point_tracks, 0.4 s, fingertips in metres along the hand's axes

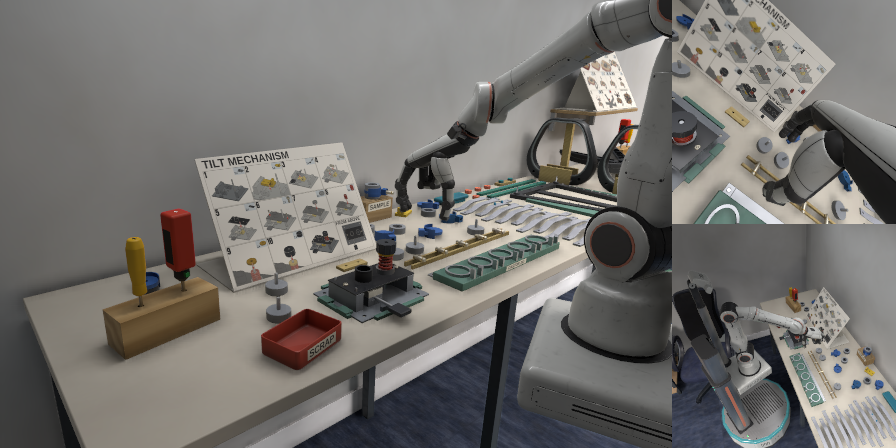R 217 -40 1176, -1 95 30, -72 -22 66, 91, tips 22 9 177, 33 119 178, 9 124 178, -14 57 94, -30 55 85. Base. Camera 476, 1 -95 -31
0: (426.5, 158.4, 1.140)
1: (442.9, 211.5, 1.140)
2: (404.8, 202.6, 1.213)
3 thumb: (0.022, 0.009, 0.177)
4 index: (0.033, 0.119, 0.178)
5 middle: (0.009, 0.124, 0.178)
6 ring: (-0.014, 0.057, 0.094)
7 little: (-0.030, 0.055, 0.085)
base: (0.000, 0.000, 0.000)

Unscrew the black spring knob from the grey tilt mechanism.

0: (419.4, 158.4, 1.111)
1: (428.0, 212.1, 1.116)
2: (405.3, 204.4, 1.179)
3 thumb: (0.022, 0.027, 0.177)
4 index: (0.033, 0.107, 0.178)
5 middle: (0.009, 0.104, 0.178)
6 ring: (-0.014, 0.058, 0.094)
